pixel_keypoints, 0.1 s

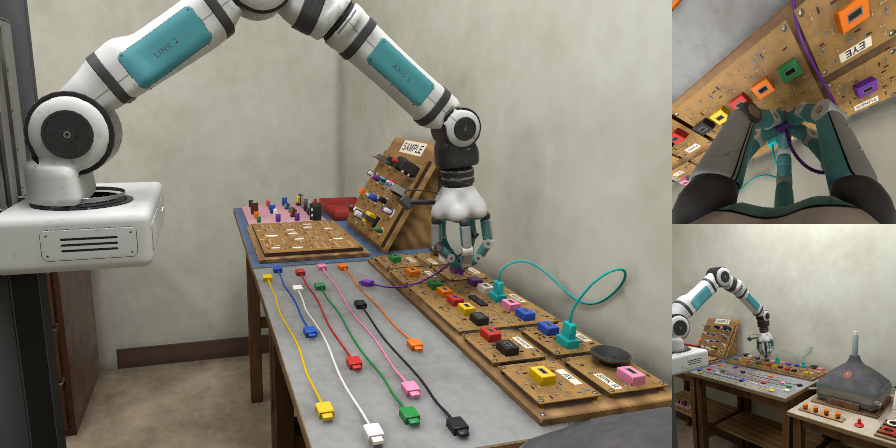R 235 72 1019, 10 96 25, 95 -17 26, 9, tips 0 -11 144, 14 -1 141, 7 11 141, -7 11 141, -15 -2 141. Base. Camera 373, 0 -98 -22

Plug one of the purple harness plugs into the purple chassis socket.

R631459534629550535639547532t500516489i480501487m492486488r508486488l519500487 B500500500
